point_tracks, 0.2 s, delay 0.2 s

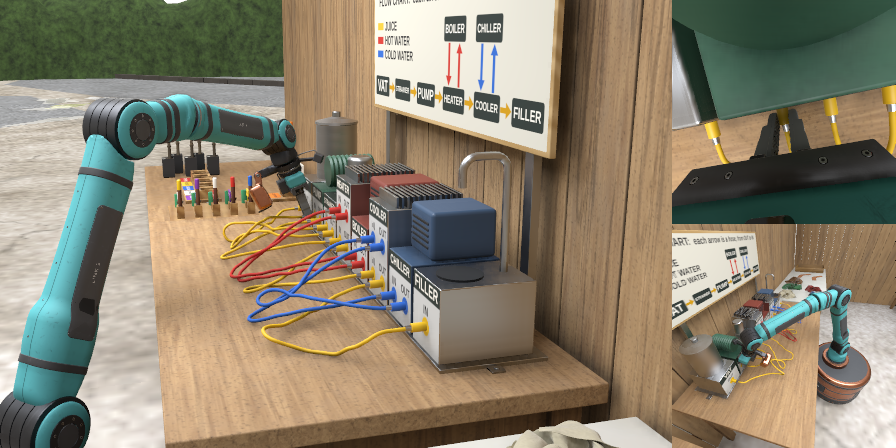R -78 -30 2077, 35 88 31, 25 23 -94, 14. Base. Camera 536, -1 -97 -24
0: (290.0, 171.9, 2.039)
1: (304.8, 210.5, 2.093)
2: (307.6, 213.3, 2.061)
base: (0.000, 0.000, 0.000)

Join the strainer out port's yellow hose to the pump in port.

0: (290.2, 171.8, 2.040)
1: (304.4, 209.9, 2.100)
2: (308.3, 213.9, 2.054)
